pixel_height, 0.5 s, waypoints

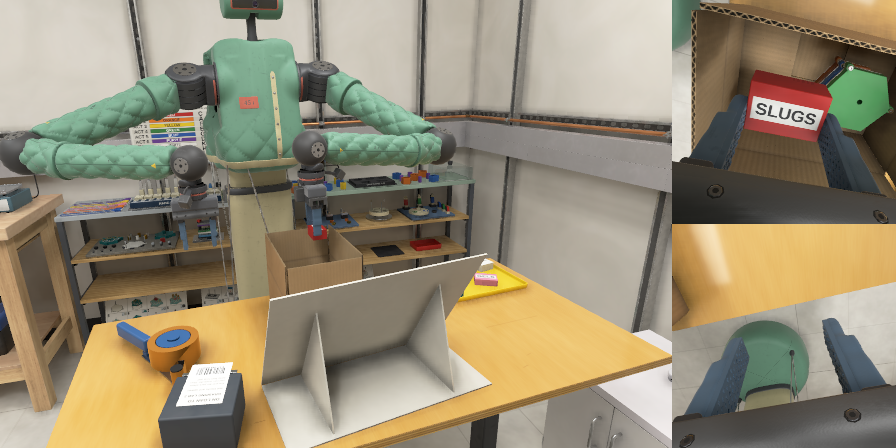R -365 369 1050, 0 100 0, -95 0 -31, 60. L -69 346 1083, 1 100 1, 31 0 -95, 55. Base. Camera 570, -1 30 95, 100 3 0

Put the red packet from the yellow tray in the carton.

R200242201499500500500 L315275083500500500490 B500500500
